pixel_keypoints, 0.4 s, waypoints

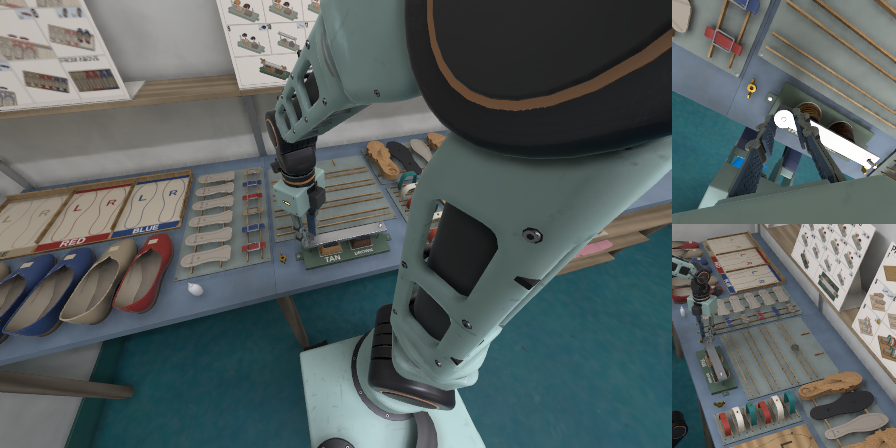R -73 25 579, 0 64 76, 51 -66 56, 31. Base. Camera 552, 0 -64 -77

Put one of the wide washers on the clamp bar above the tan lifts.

R466467514467524517476508507 B500500500
